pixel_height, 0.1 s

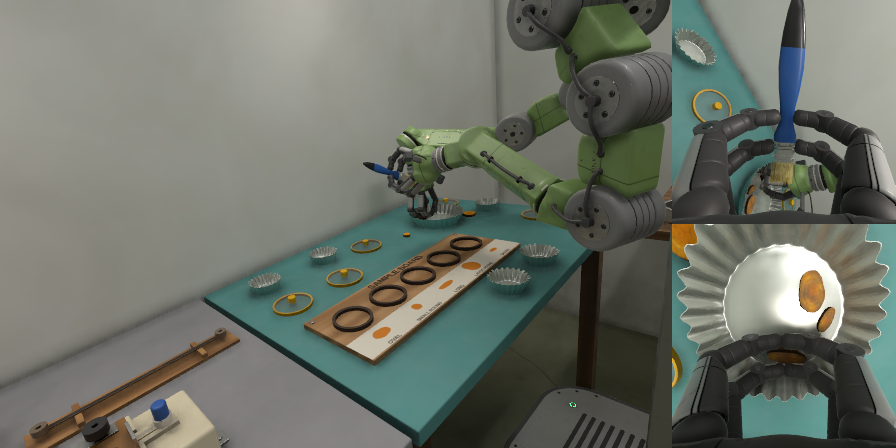R 237 403 1207, 8 99 -7, -66 0 -75, 0, tips 18 -9 130, 18 4 130, -18 6 130, -18 -6 130. L 119 208 1005, -67 28 69, 15 -86 49, 10, tips 18 15 130, 18 -11 130, -18 -18 130, -18 19 130. Base. Camera 413, -5 30 95, 99 15 0

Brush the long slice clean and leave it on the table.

R430217009500500500500t500502498i500497498m500498498r500502498 L391175205500500500490t500495497i499510494m499508497r499490496 B500500500
